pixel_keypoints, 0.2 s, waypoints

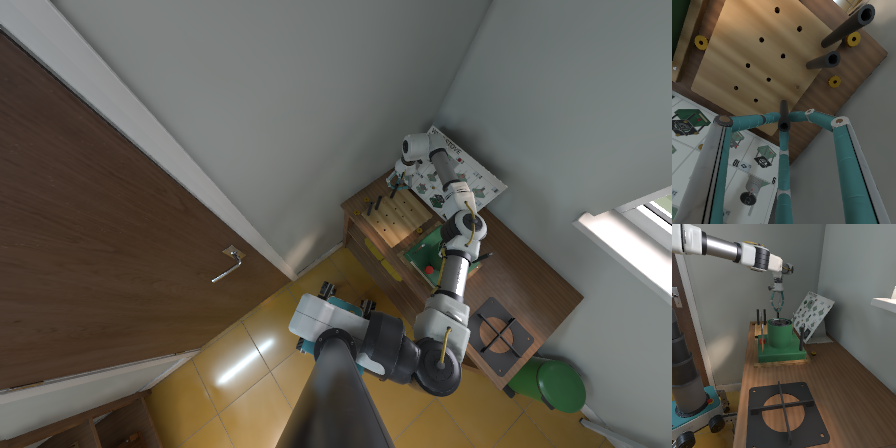R 288 -179 1150, 0 37 93, -66 -70 28, 12, tips 0 -13 198, 11 7 199, -10 6 198. Base. Camera 1137, 0 -37 -93

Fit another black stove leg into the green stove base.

R568412458562437464560433461t500508498i486492495m512493495 B500500500
